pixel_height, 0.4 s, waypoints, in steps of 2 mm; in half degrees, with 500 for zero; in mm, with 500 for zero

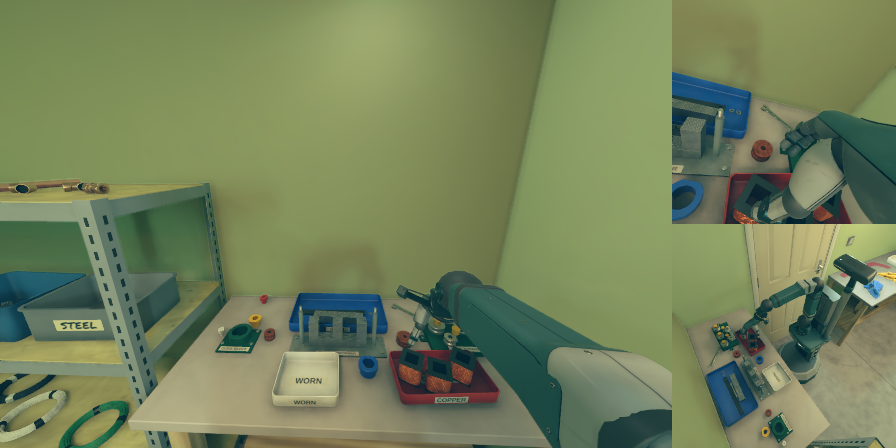R 203 410 482, -27 95 15, 49 0 87, 73, tips 15 3 125, 21 91 126, 4 91 126. Camera 1424, 0 26 96, 100 0 0

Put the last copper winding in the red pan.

R414325511500500500499t500500500i500500500m500501500
